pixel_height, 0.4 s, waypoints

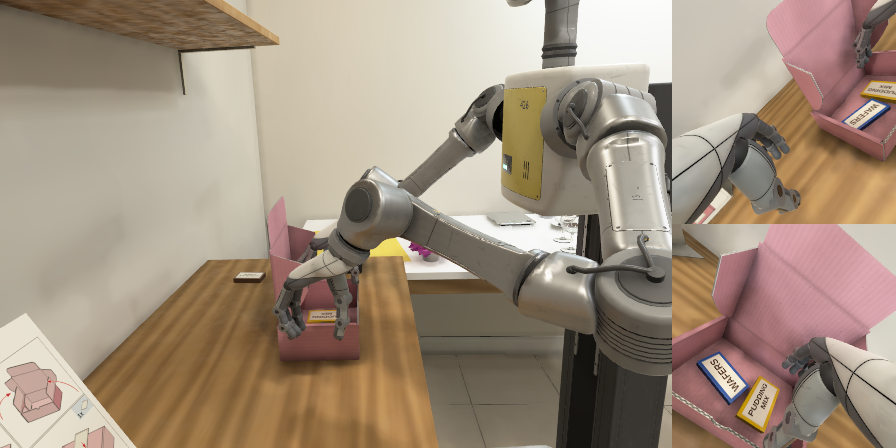R -30 388 1008, 0 100 -1, -100 0 3, 94, tips 10 -4 134, 25 106 136, 7 106 135, -11 107 131. L -45 355 711, 1 100 0, 94 -1 -34, 54, tips 13 -16 134, 25 -86 136, 6 -86 136, -11 -86 131. Base. Camera 489, -1 25 97, 100 5 0

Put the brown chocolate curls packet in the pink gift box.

R354259126500479499507t499496500i500504500m500504500r500504500 L318326135500500500500t500500500i500500500r500500500 B500500500
